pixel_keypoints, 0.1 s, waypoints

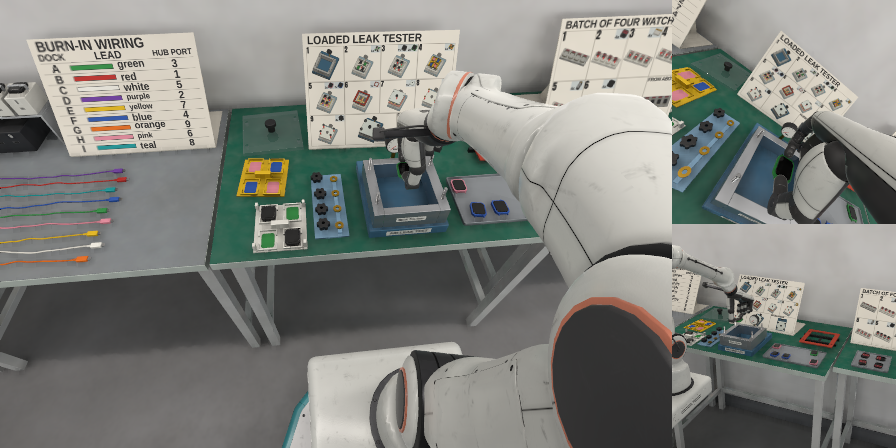R 154 -118 737, 1 58 82, -3 -82 58, 21, tips 24 38 155, 24 96 157, 9 64 89, -15 61 80, -31 60 72. Base. Head -6 54. Camera 673, 0 -59 -81

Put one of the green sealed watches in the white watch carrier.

R559358492552430499550418486t500507498i501492497m500500500r500500500l501499500 B500500500 E500500
